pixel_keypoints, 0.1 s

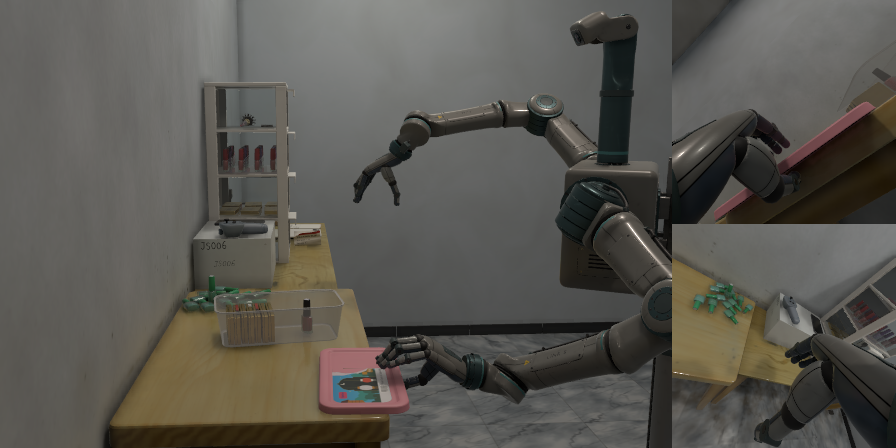R 109 -65 1836, 0 99 17, -94 -6 34, 93, tips 15 -10 122, 21 103 119, 4 105 123, -13 105 119, -28 101 98. L 97 269 1241, -90 43 5, 43 89 17, 36, tips 15 -22 122, 21 -73 123, 4 -74 123, -13 -73 120, -27 -74 107. Camera 487, 0 -99 -17

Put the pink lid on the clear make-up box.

R539397500 L611678495557735496545701497t500496500i500504500m500504500r500506500l499505500
